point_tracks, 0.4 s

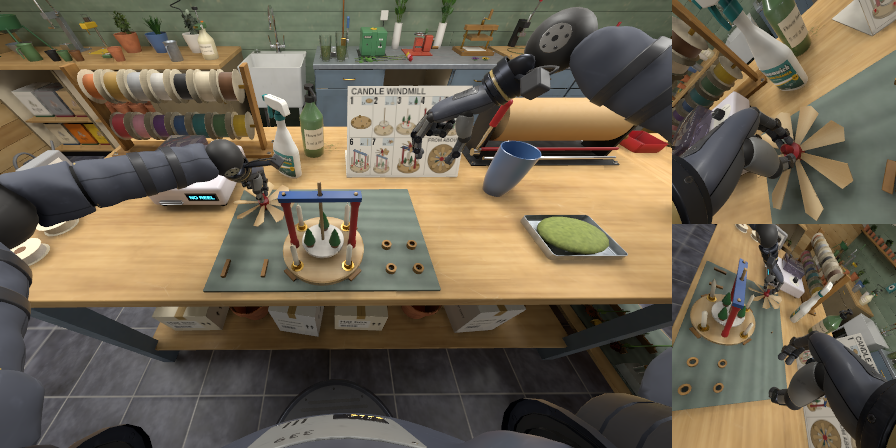R 213 -150 483, 1 66 75, -89 -34 30, 45, tips 15 16 125, 24 77 125, 7 77 125, -10 40 66, -21 39 59. L -224 -87 678, 0 66 75, 8 75 -66, 13, tips 15 -31 124, 24 -60 125, 6 -60 125, -10 -40 66, -21 -39 59. Base. Head -3 49. Camera 523, 0 -66 -75
0: (455.8, 92.5, 0.393)
1: (449.5, 157.3, 0.473)
2: (418.5, 150.0, 0.493)
3: (0.015, 0.016, 0.125)
4: (0.024, 0.077, 0.125)
5: (0.007, 0.077, 0.125)
6: (-0.010, 0.040, 0.066)
7: (-0.021, 0.039, 0.059)
10: (249.7, 159.8, 0.588)
11: (260.2, 198.0, 0.667)
12: (261.7, 190.8, 0.689)
13: (0.015, -0.031, 0.124)
14: (0.024, -0.060, 0.125)
15: (0.006, -0.060, 0.125)
16: (-0.010, -0.040, 0.066)
17: (-0.021, -0.039, 0.059)
base: (0.000, 0.000, 0.000)
head: (-0.050, 0.849)

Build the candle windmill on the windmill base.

0: (456.0, 92.5, 0.393)
1: (449.6, 157.3, 0.473)
2: (418.5, 150.0, 0.493)
3: (0.015, 0.017, 0.125)
10: (249.8, 159.6, 0.588)
11: (260.5, 196.4, 0.671)
12: (261.4, 192.0, 0.684)
13: (0.015, -0.037, 0.124)
14: (0.023, -0.056, 0.125)
15: (0.007, -0.056, 0.124)
16: (-0.010, -0.040, 0.065)
head: (-0.052, 0.848)
